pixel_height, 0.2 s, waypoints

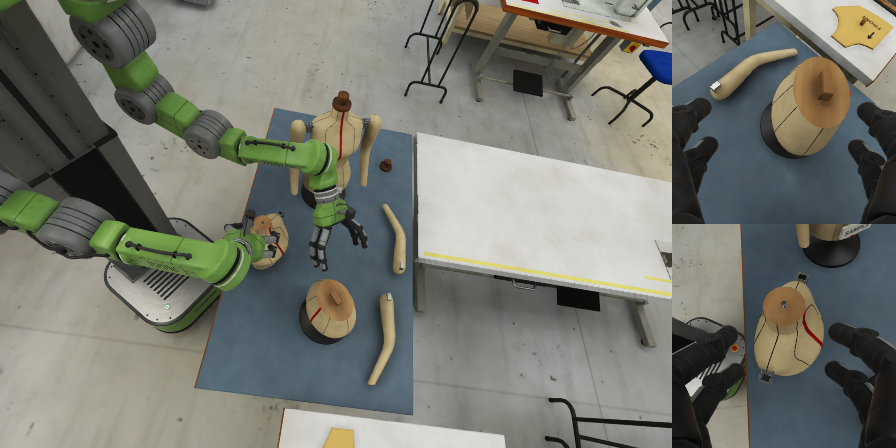R -93 791 373, 10 78 61, 98 2 -19, 72, tips 18 -44 146, 18 44 146, -18 44 146, -18 -44 146. L 132 783 339, 33 70 -64, -81 -15 -57, 118, tips 18 67 147, 18 -67 147, -18 -67 146, -18 67 147. Base. Camera 1049, 13 87 47, 99 -15 0

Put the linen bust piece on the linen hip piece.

R258230258502492498501t500500500i500500500m500500500r500500500 L340252265500500500501t500501500i500500500m500500500r500500500 B500500500
